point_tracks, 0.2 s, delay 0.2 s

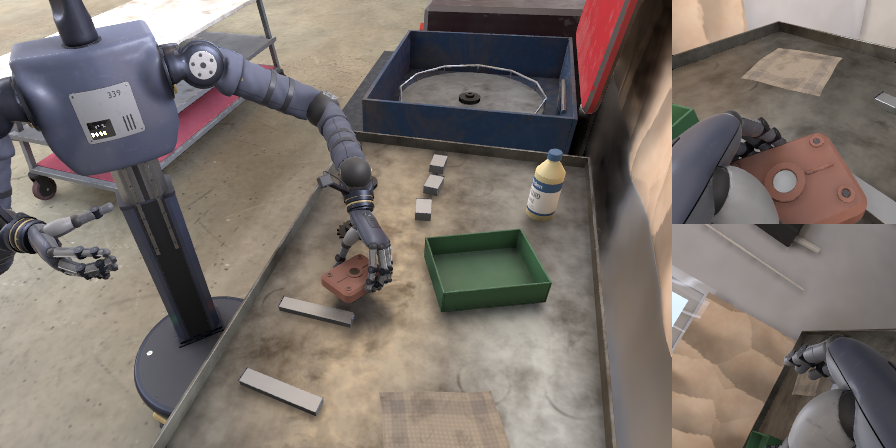R -385 12 794, 95 -29 13, 30 67 -68, 96, tips 15 -12 123, 21 106 124, 4 106 125, -13 107 122, -28 104 102. L 38 107 998, -32 93 20, -66 -37 65, 84, tips 16 3 124, 21 -96 125, 4 -96 125, -12 -96 122, -28 -102 103. Camera 787, -7 -77 -64
0: (30.4, 251.6, 0.779)
1: (105.4, 207.4, 0.833)
2: (103.2, 255.0, 0.754)
3: (0.015, -0.012, 0.123)
4: (0.021, 0.106, 0.124)
5: (0.004, 0.106, 0.125)
6: (-0.013, 0.107, 0.122)
7: (-0.028, 0.104, 0.102)
10: (372.2, 221.1, 0.974)
11: (336.7, 263.6, 1.032)
12: (370.8, 285.4, 0.964)
13: (0.016, 0.003, 0.124)
14: (0.021, -0.096, 0.125)
15: (0.004, -0.096, 0.125)
16: (-0.012, -0.096, 0.122)
17: (-0.028, -0.102, 0.103)

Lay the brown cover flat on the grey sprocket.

0: (29.9, 251.1, 0.779)
1: (104.9, 207.0, 0.834)
2: (102.7, 254.4, 0.755)
10: (363.7, 196.4, 0.987)
11: (334.3, 245.7, 1.029)
12: (370.0, 257.9, 0.985)
13: (0.015, -0.041, 0.120)
14: (0.021, -0.071, 0.125)
15: (0.004, -0.083, 0.124)
16: (-0.012, -0.090, 0.122)
17: (-0.027, -0.102, 0.104)
